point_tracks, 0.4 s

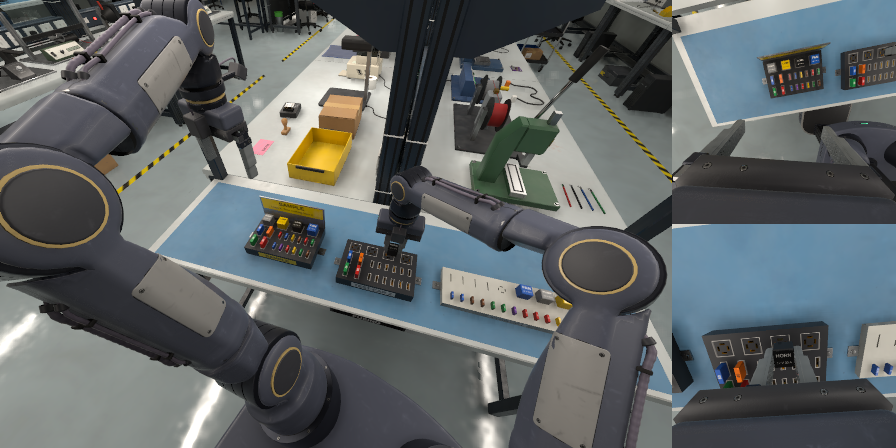R 159 65 702, 0 66 75, 96 21 -18, 27. L -218 -127 522, 0 65 76, 85 39 -34, 110. Base. Camera 650, 0 -65 -76
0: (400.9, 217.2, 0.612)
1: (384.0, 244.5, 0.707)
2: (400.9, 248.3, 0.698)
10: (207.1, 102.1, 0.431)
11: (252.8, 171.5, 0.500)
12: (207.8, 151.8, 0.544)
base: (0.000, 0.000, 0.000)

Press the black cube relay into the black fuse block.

0: (398.3, 218.3, 0.617)
1: (386.4, 246.2, 0.710)
2: (393.5, 247.8, 0.706)
10: (207.3, 102.1, 0.431)
11: (252.8, 171.5, 0.500)
12: (207.9, 151.8, 0.544)
